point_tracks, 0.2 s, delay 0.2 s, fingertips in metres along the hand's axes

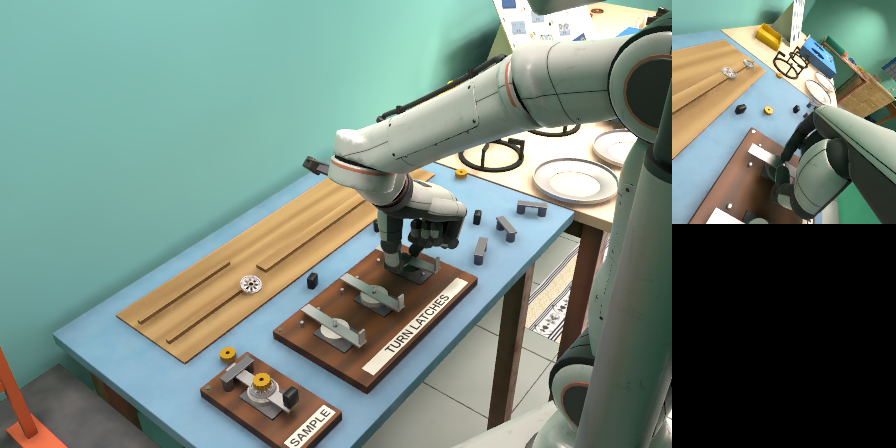R 123 61 1128, 5 82 57, 67 -45 59, 2, tips 24 49 155, 26 81 157, 9 64 89, -14 61 80, -31 60 72. Base. Camera 736, -4 -82 -57
0: (411.5, 198.5, 1.060)
1: (406.2, 263.4, 1.122)
2: (414.5, 256.9, 1.135)
3 thumb: (0.024, 0.049, 0.155)
4 index: (0.026, 0.081, 0.157)
5 middle: (0.009, 0.064, 0.089)
6 ring: (-0.014, 0.061, 0.080)
7 little: (-0.031, 0.060, 0.072)
base: (0.000, 0.000, 0.000)

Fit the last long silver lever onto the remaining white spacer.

0: (411.3, 202.5, 1.064)
1: (406.4, 266.7, 1.126)
2: (413.8, 260.8, 1.138)
3 thumb: (0.027, 0.060, 0.150)
4 index: (0.028, 0.072, 0.152)
6 ring: (-0.015, 0.061, 0.080)
7 little: (-0.031, 0.060, 0.073)
